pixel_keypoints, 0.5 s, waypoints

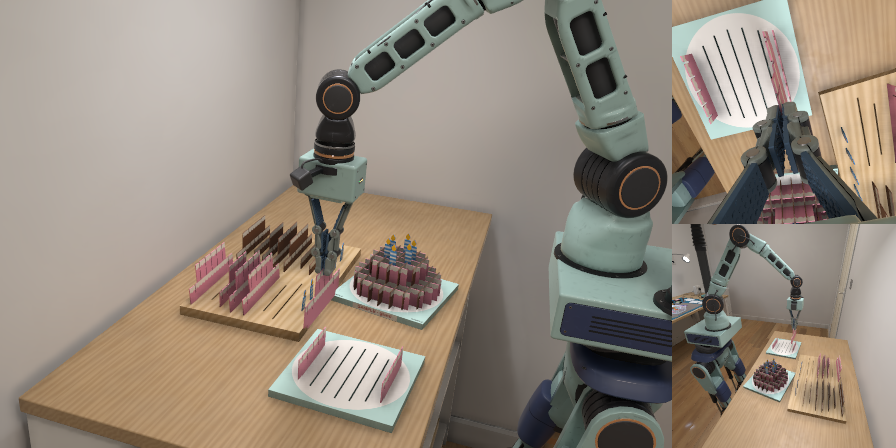R -17 63 1098, -8 92 38, -94 -20 29, 1. Base. Camera 669, 6 -92 -37

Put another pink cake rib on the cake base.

R498499493498600493489597492 B500500500
